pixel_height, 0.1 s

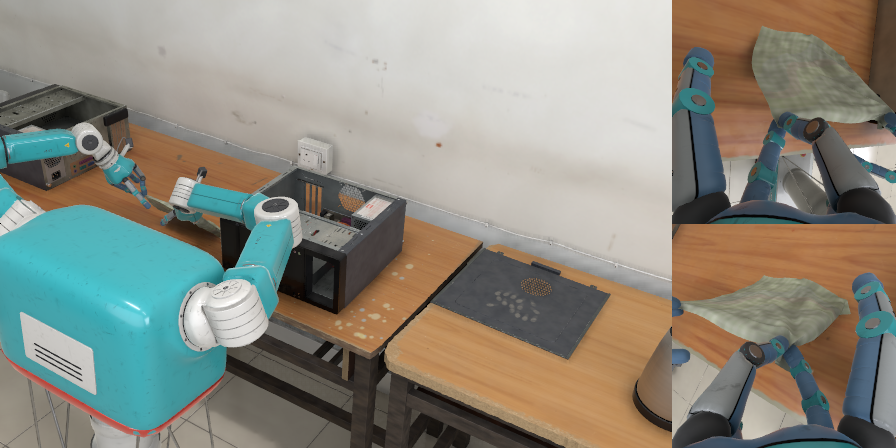R -348 1012 1709, -13 65 75, 44 72 -55, 0, tips 0 -4 124, 75 0 122, 0 8 125, -75 0 122. L -493 1006 1793, 52 83 21, 76 -56 33, 0, tips 0 3 124, 77 0 122, 0 -6 128, -75 0 122. Camera 1137, 2 52 85, 100 -3 0

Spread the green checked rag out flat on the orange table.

R197198153504497499500t500510495i501500500m500483490r500500500 L147179159502500495500t500489494i499500500m500523488
